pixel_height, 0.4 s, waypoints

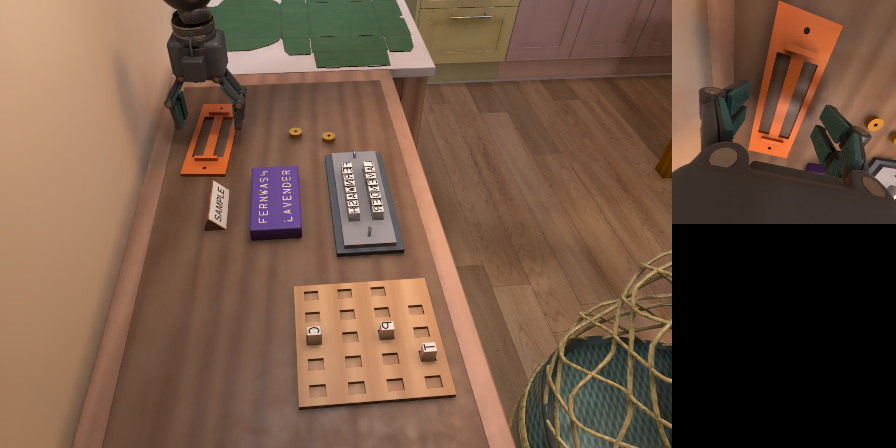R -213 502 776, -1 100 1, 100 1 0, 88. Camera 555, 1 70 71, 100 -1 0

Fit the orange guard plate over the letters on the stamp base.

R212130025500500500500
